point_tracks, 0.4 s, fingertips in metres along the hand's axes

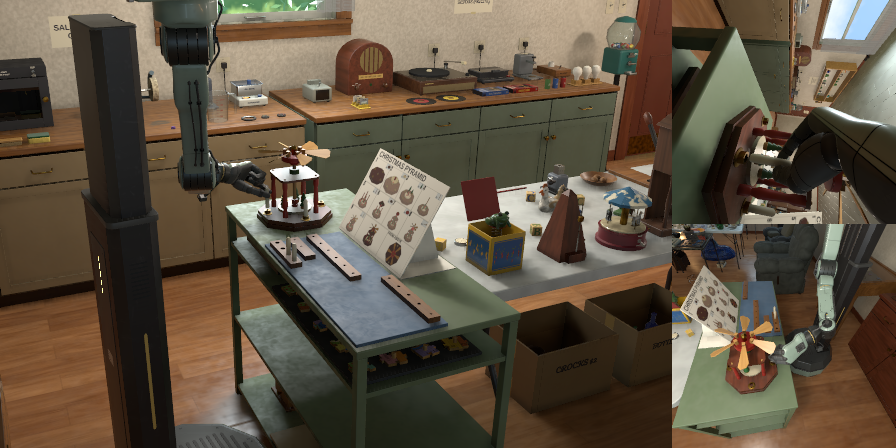R -236 -108 2527, 85 50 18, 13 -51 85, 0, tips 20 42 148, 22 69 150, 8 54 76, -14 51 67. Base. Camera 1772, 1 -92 -38
0: (234.5, 172.7, 2.506)
1: (264.7, 192.4, 2.518)
2: (266.0, 189.6, 2.535)
3 thumb: (0.020, 0.042, 0.148)
4 index: (0.022, 0.069, 0.150)
5 middle: (0.008, 0.054, 0.076)
6 ring: (-0.014, 0.051, 0.067)
base: (0.000, 0.000, 0.000)

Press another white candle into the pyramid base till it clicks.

0: (233.8, 173.9, 2.510)
1: (264.5, 192.7, 2.519)
2: (265.7, 190.1, 2.537)
3 thumb: (0.022, 0.052, 0.145)
4 index: (0.023, 0.059, 0.146)
6 ring: (-0.014, 0.052, 0.067)
